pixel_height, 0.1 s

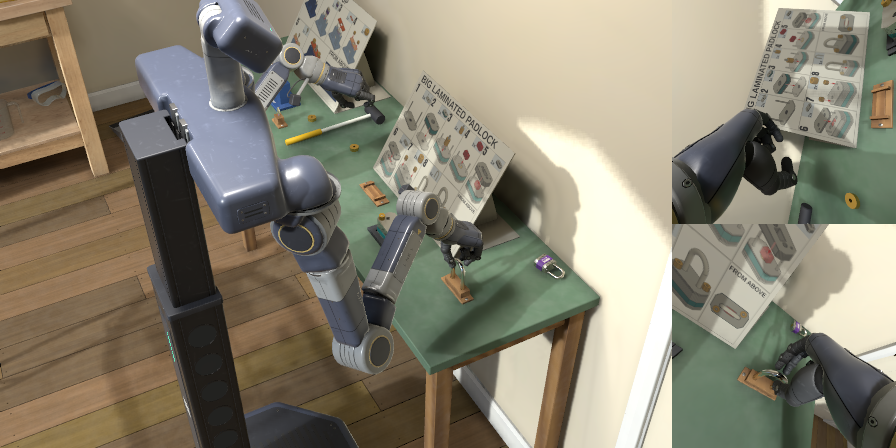R 210 1255 1352, 1 100 0, 91 -1 42, 16, tips 15 31 124, 24 62 125, 6 62 126, -10 40 66, -22 39 60. L 7 1163 1858, 39 86 32, -89 25 39, 14, tips 17 -26 106, 17 -68 108, 7 -43 74, -10 -40 66, -22 -39 59. Base. Camera 1346, -3 64 77, 100 5 0

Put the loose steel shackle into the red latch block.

R458260090t500500500i500500500m500501500r500500500l500500500 L360106183500500500501t500500500i500500500m500499499r500500500l500500499 B500500500
